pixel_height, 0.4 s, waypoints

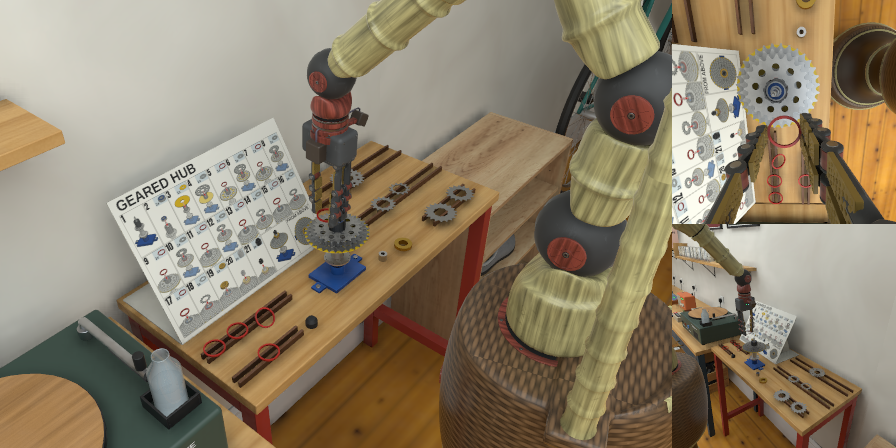R -21 715 1000, -4 100 3, 77 5 -64, 39. Base. Camera 919, 0 60 80, 100 1 0

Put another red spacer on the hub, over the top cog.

R336194206498501495490 B500500500
